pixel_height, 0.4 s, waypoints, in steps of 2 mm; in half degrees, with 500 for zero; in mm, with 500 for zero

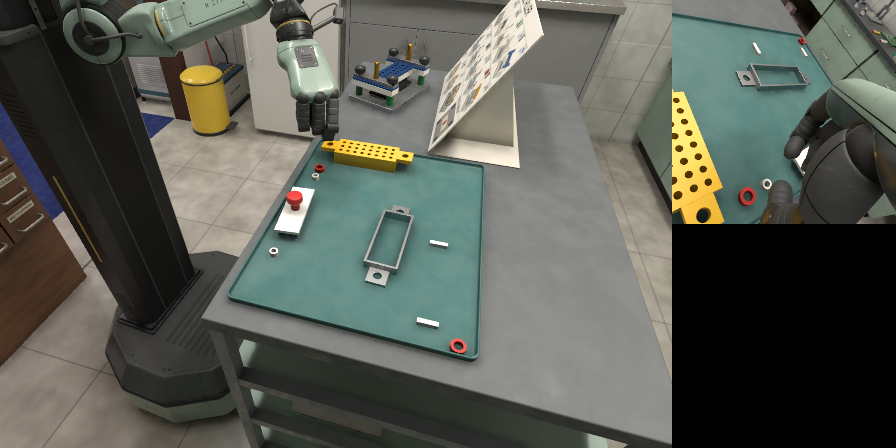R -27 399 690, 0 100 0, 35 0 -94, 14, tips 22 33 129, 23 80 131, 8 52 89, -13 48 80. Camera 1370, 1 68 74, 100 -1 0

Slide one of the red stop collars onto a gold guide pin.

R320169443499500499501t500500500i500500500m500500500r500500500
